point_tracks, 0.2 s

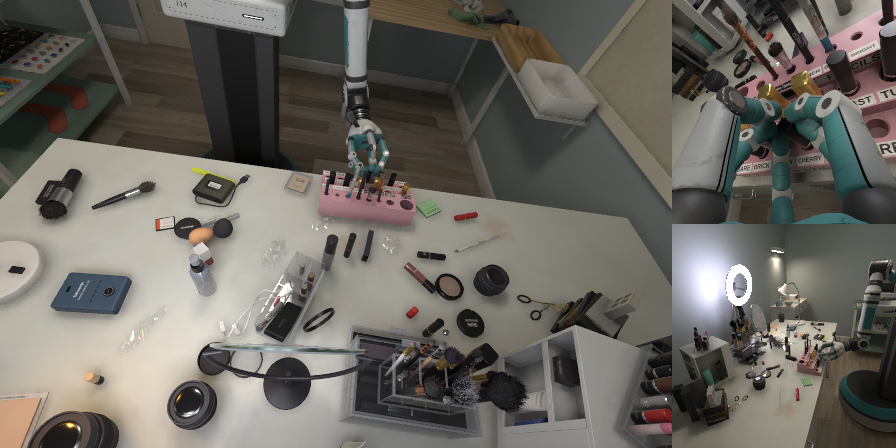R 94 -146 852, 14 95 -27, -19 29 94, 21, tips 0 -17 143, 14 -5 142, 14 13 144, -14 13 144, -14 -5 142. Base. Camera 661, 14 -59 -80
0: (361.8, 131.9, 0.884)
1: (371.1, 166.5, 0.833)
2: (366.8, 173.2, 0.871)
3: (0.000, -0.017, 0.143)
4: (0.014, -0.005, 0.142)
5: (0.014, 0.013, 0.144)
6: (-0.014, 0.013, 0.144)
7: (-0.014, -0.005, 0.142)
base: (0.000, 0.000, 0.000)

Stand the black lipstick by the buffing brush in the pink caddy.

0: (361.9, 132.4, 0.883)
1: (370.1, 168.8, 0.841)
2: (367.4, 172.9, 0.866)
4: (0.013, -0.004, 0.141)
5: (0.008, 0.011, 0.141)
6: (-0.008, 0.011, 0.141)
7: (-0.014, -0.005, 0.141)
